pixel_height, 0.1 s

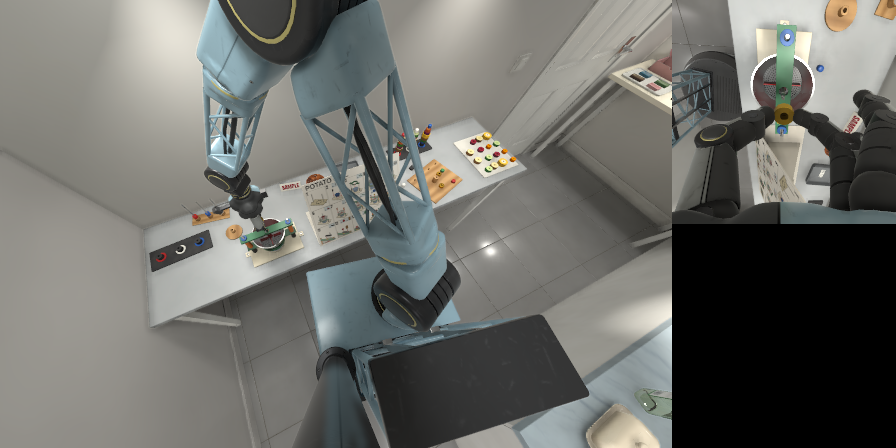R -283 727 391, -2 100 3, -41 -3 91, 21, tips 0 -24 175, 30 94 176, 0 21 177, -30 106 171. Base. Camera 983, 0 89 45, 100 0 0

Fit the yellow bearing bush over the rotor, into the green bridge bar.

R260220236500500500483t500528487i500504499m500460479r500503498 B500500500
